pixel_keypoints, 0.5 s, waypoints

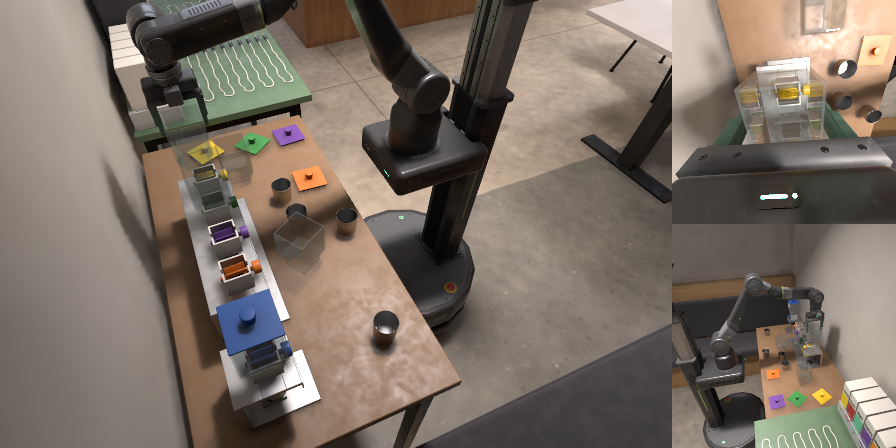R -353 -231 982, 2 64 76, 92 -30 23, 88. Base. Camera 912, -1 -65 -76

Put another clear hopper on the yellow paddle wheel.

R339293494334369496375354493 B500500500
